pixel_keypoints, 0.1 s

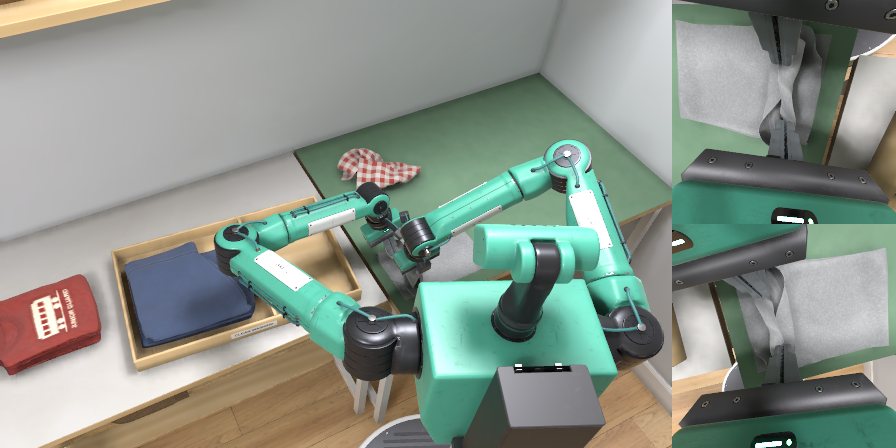R 211 119 1640, 7 43 90, 88 -45 15, 2. L 156 70 1701, 31 63 71, -86 50 -7, 2. Base. Camera 2166, 3 -64 -76

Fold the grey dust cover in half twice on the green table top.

R579540500575568501579564500 L540504502551545503554542502 B500500500
